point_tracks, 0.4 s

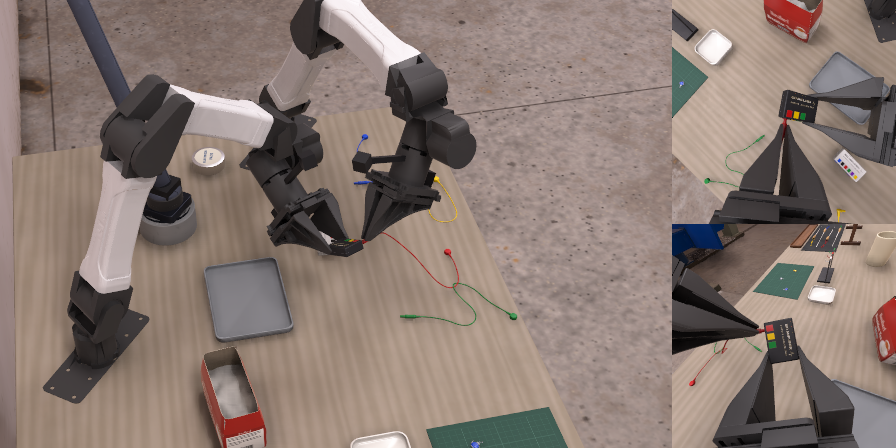R -1 29 1730, 54 82 -18, -75 37 -54, 34. L 49 14 1715, -31 92 23, -66 -38 65, 5. Camera 1311, 0 -75 -66
0: (293.6, 178.0, 1.752)
1: (347.8, 234.9, 1.744)
2: (321.3, 248.1, 1.715)
10: (392.4, 158.6, 1.687)
11: (361.7, 228.9, 1.723)
12: (372.7, 235.2, 1.706)

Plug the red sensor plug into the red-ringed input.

0: (293.9, 177.7, 1.752)
1: (345.8, 235.7, 1.742)
2: (324.2, 246.5, 1.718)
10: (390.8, 159.5, 1.685)
11: (360.7, 230.4, 1.718)
12: (369.6, 235.5, 1.705)
